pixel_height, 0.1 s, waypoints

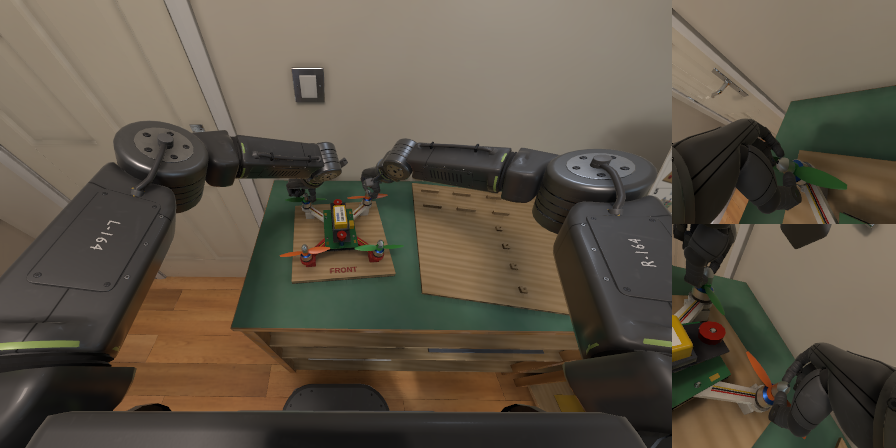R 100 471 515, 1 100 -2, -39 2 92, 4, tips 14 27 90, 15 51 92, 6 36 57, -8 34 52, -18 33 46. L -94 473 499, 0 100 0, 77 0 -63, 12, tips 14 -22 91, 14 -57 91, 5 -36 62, -8 -34 56, -18 -33 50. Base. Head 0 50. Camera 564, 0 77 64, 100 0 0

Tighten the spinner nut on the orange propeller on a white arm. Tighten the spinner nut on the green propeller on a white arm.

R367193092501540501496t501510495i502487493m500500498r500500499l500500499 L304197091500501500499t500500500i500500500m500500500r500501499l500500500 B500500500 E498500
